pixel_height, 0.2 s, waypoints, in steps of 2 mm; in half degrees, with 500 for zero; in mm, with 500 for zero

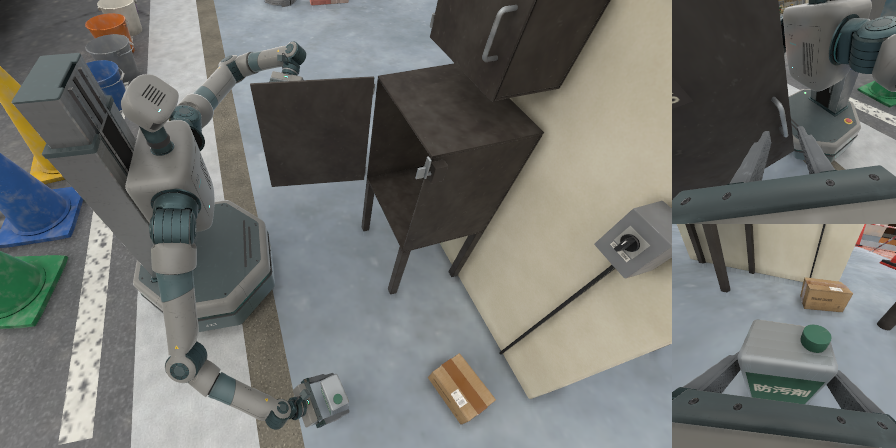R 13 1411 257, 75 57 34, 41 0 -91, 126. L -226 847 1162, -26 57 -78, -95 -1 31, 50. Camera 1522, 0 80 60, 100 -1 0

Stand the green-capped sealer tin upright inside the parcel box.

R337393055500500500500 L277115338
